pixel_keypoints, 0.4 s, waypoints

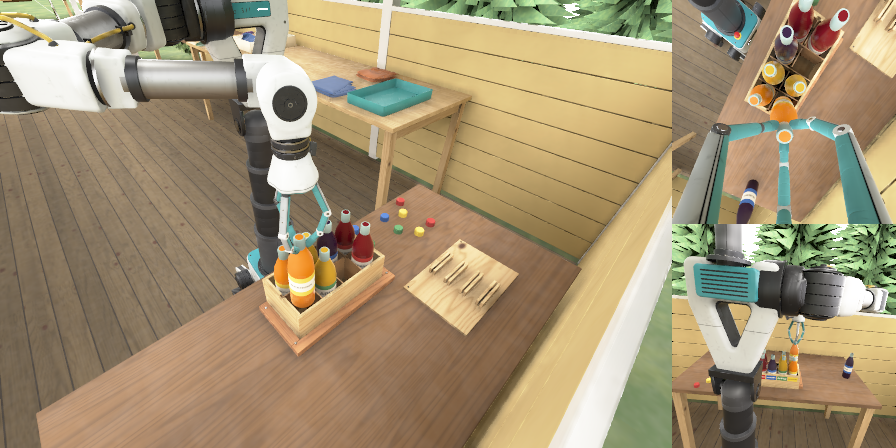R -74 39 626, -1 76 65, 67 49 -55, 18, tips 0 -14 198, 13 8 199, -14 8 199. Base. Camera 721, 2 -76 -66

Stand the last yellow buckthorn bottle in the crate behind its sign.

R460498579461556562467564577t500516494i478487490m523488490 B500500500
